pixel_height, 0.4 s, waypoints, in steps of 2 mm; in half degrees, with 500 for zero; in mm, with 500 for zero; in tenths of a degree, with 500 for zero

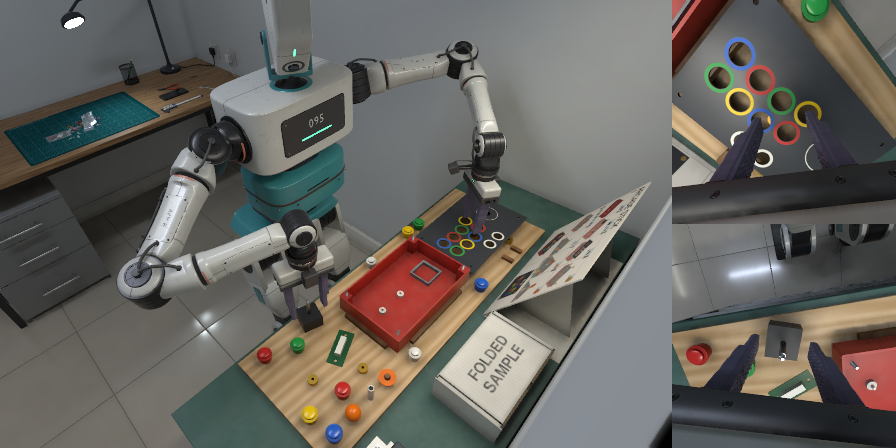R -99 808 601, -1 100 0, 89 0 45, 70. L 369 814 897, 0 100 0, -15 0 99, 61. Base. Camera 1681, -3 67 74, 100 4 0

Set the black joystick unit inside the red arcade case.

R308314421500500500500 L469227421 B500500500
